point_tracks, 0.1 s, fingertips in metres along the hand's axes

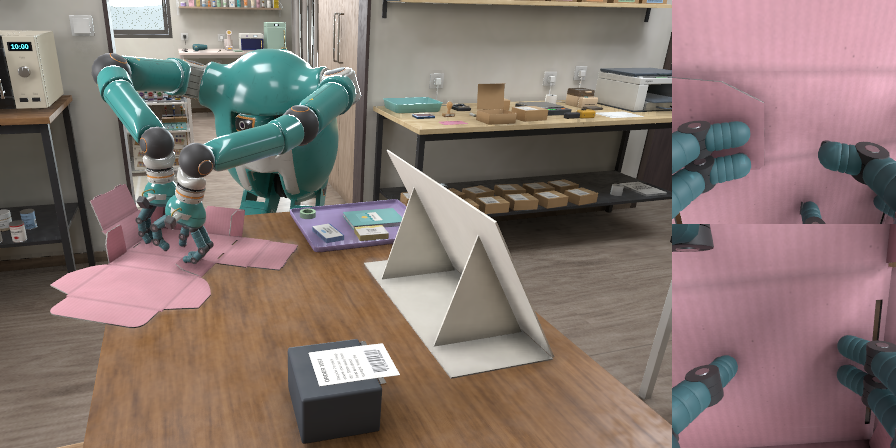R -408 35 1285, -3 93 37, -96 -12 24, 71, tips 0 -42 145, 12 45 146, -12 46 146. L -356 70 1194, -30 86 42, -92 -38 11, 42, tips 0 30 130, 12 -29 131, -12 -29 131. Base. Camera 545, 2 -93 -38
0: (161.3, 190.3, 1.240)
1: (182.7, 240.1, 1.274)
2: (149.4, 235.2, 1.296)
3 thumb: (0.000, -0.042, 0.145)
4 index: (0.012, 0.045, 0.146)
5 middle: (-0.012, 0.046, 0.146)
10: (185.8, 207.7, 1.144)
11: (163.7, 248.8, 1.197)
12: (188.2, 259.5, 1.191)
13 thumb: (0.000, 0.030, 0.130)
14 index: (0.012, -0.029, 0.131)
15 middle: (-0.012, -0.029, 0.131)
base: (0.000, 0.000, 0.000)

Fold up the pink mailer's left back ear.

0: (161.2, 196.9, 1.248)
1: (183.6, 245.9, 1.282)
2: (149.7, 241.3, 1.304)
3 thumb: (0.000, -0.044, 0.146)
4 index: (0.012, 0.044, 0.147)
5 middle: (-0.012, 0.044, 0.146)
10: (198.6, 195.5, 1.124)
11: (175.4, 237.8, 1.178)
12: (200.6, 248.7, 1.171)
13 thumb: (0.000, 0.031, 0.129)
14 index: (0.012, -0.028, 0.131)
